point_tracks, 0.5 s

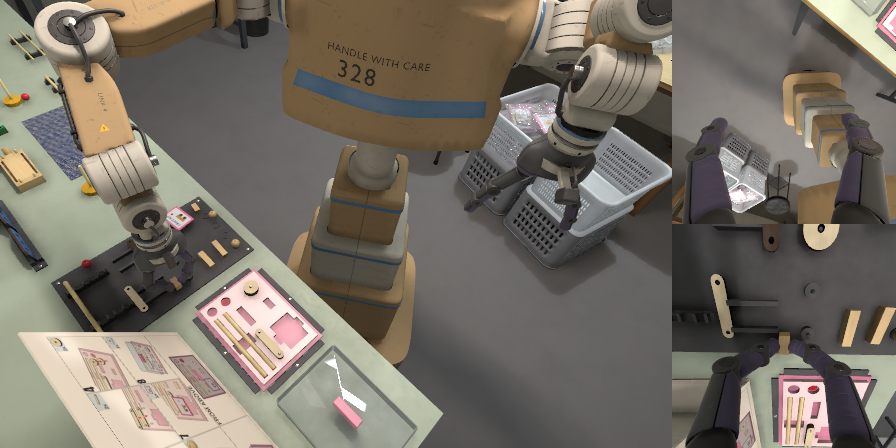R -318 114 801, -8 61 79, 71 -52 47, 7, tips 0 -12 146, 0 12 146. L 286 -16 631, -7 61 79, -98 -19 5, 126, tips 0 75 146, 0 -74 147. Base. Camera 757, 8 -61 -79
0: (158.1, 246.6, 0.706)
1: (168.2, 284.7, 0.794)
2: (180.6, 276.6, 0.807)
3: (0.000, -0.012, 0.146)
4: (0.000, 0.012, 0.146)
10: (557.5, 156.4, 0.536)
11: (471.6, 204.3, 0.635)
12: (565.6, 222.0, 0.627)
13: (0.000, 0.075, 0.146)
14: (0.000, -0.074, 0.147)
base: (0.000, 0.000, 0.000)

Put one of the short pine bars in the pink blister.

0: (207.8, 247.2, 0.683)
1: (214.2, 285.4, 0.773)
2: (223.0, 279.2, 0.782)
3: (0.000, -0.004, 0.143)
4: (0.000, 0.001, 0.142)
10: (557.6, 156.3, 0.536)
11: (471.7, 204.2, 0.635)
12: (565.7, 221.9, 0.627)
